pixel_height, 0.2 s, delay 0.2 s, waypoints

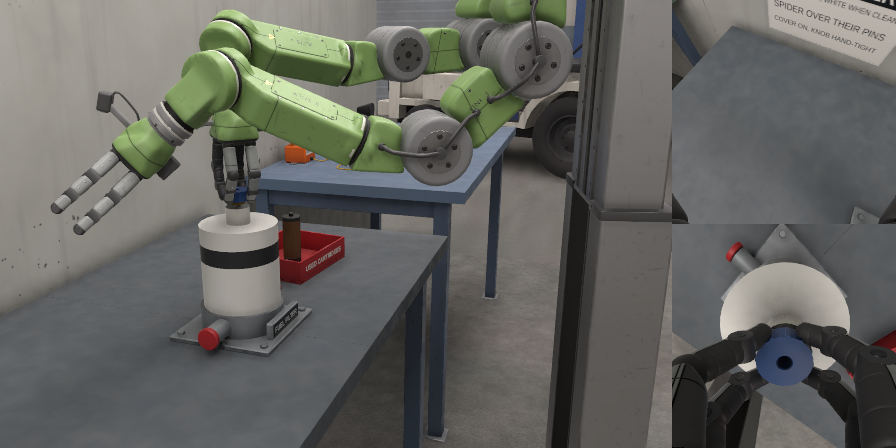R -174 276 1131, -1 100 0, -42 0 91, 16, tips 19 -16 145, 18 16 146, -18 17 146, -18 -16 146. L -349 233 910, -76 65 -6, -8 0 100, 126, tips 19 98 129, 18 -98 131, -18 -98 131, -18 98 131. Base. Camera 524, 0 28 96, 100 1 0

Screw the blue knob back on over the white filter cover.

R235193248500602499485t499515493i501478490m501476490r501523490 L083203291500501500500i500499499m500500500r500501499 B500500500
